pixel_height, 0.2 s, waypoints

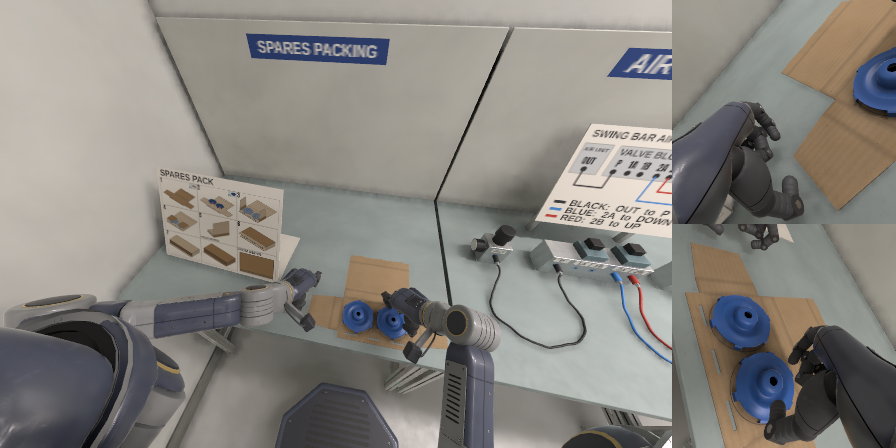R 164 621 216, 0 100 1, -53 0 85, 29, tips 16 16 107, 16 78 107, 6 44 74, -10 40 65, -21 38 59. L -78 637 288, 6 99 9, -50 11 -86, 29, tips 16 -17 107, 16 -77 108, 6 -44 75, -10 -40 66, -22 -39 60. Base. Camera 657, 0 74 67, 100 0 0

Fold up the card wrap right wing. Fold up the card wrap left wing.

R409315046502510502501t500500500i500500500m500500500r500500501l500501501 L309294020t500500500i500500499m500500500l501500500 B500500500
